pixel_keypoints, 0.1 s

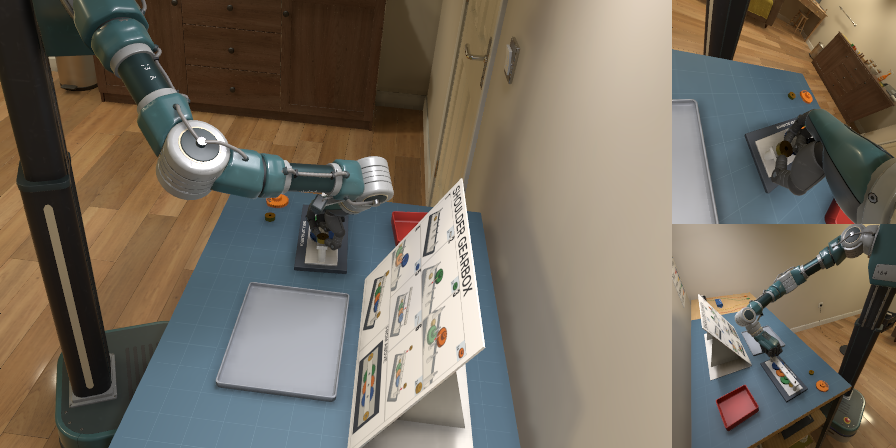R -25 38 1249, -7 82 56, -60 -49 64, 9, tips 18 29 106, 18 63 107, 7 44 70, -10 40 62, -21 39 56. Base. Camera 801, 7 -82 -57

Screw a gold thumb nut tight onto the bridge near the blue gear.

R491453499488530501486522498t500502499i501495498m500500497r500500497l500500499 B500500500
